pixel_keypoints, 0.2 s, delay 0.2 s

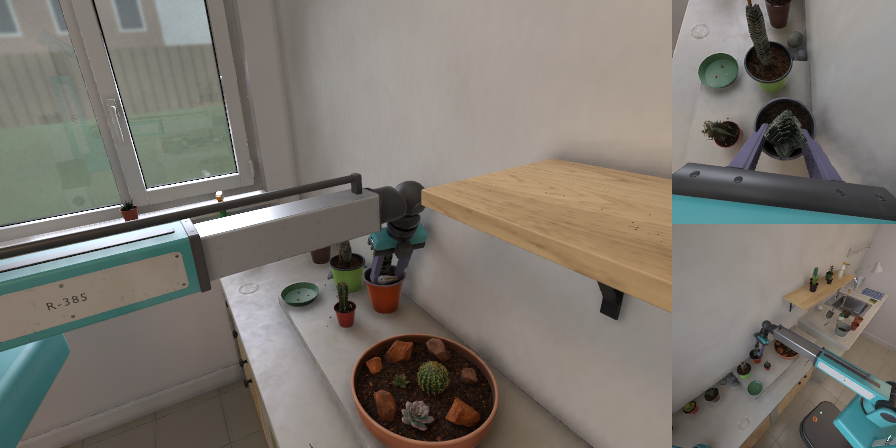R 132 134 978, -9 71 70, 95 -15 27, 58. Camera 606, -8 -92 -37

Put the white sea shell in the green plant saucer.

R558528497537577498561570496
